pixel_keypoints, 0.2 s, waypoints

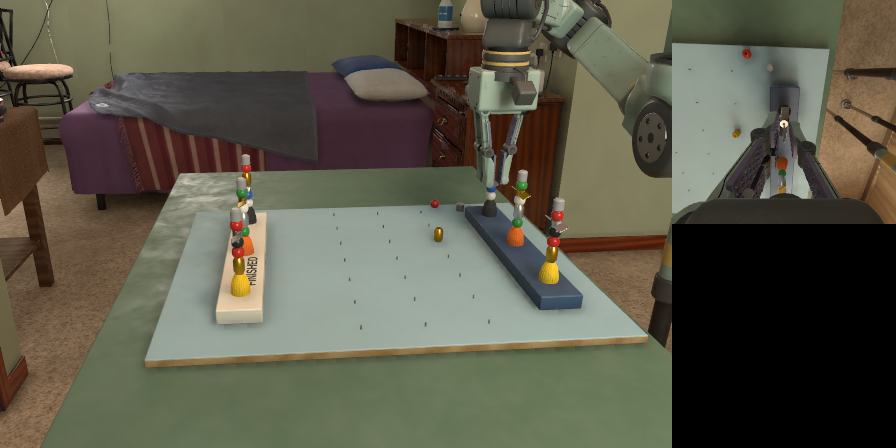R 232 -77 896, 0 93 37, 99 -4 11, 13. Base. Camera 355, 0 -93 -37

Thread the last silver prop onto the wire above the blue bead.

R664297500643421500669420500 B500500500
